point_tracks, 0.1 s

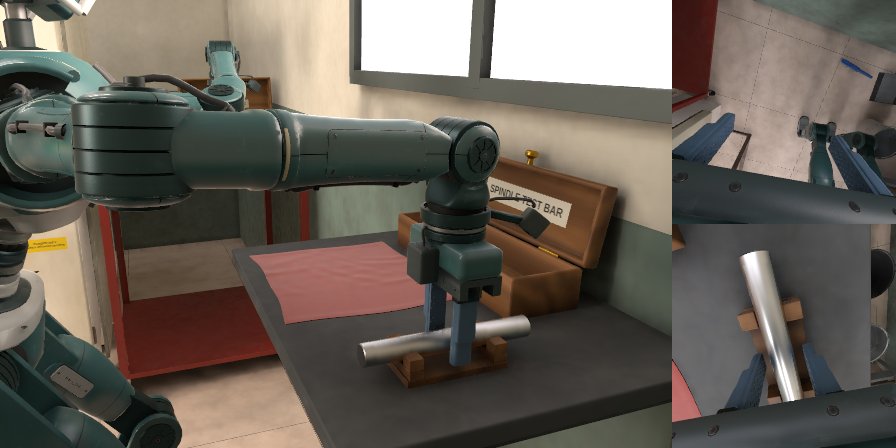R 121 128 613, 0 96 28, 33 27 -91, 44. L -270 -200 1388, 1 96 29, 39 26 -88, 110. Base. Camera 328, -1 -96 -29
0: (452.7, 236.0, 0.579)
1: (432.0, 328.4, 0.642)
2: (461.8, 355.4, 0.584)
10: (222.1, 91.6, 1.353)
11: (231.3, 145.3, 1.331)
12: (219.6, 138.2, 1.445)
base: (0.000, 0.000, 0.000)

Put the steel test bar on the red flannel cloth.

0: (451.5, 235.8, 0.579)
1: (440.6, 336.1, 0.624)
2: (451.8, 346.2, 0.602)
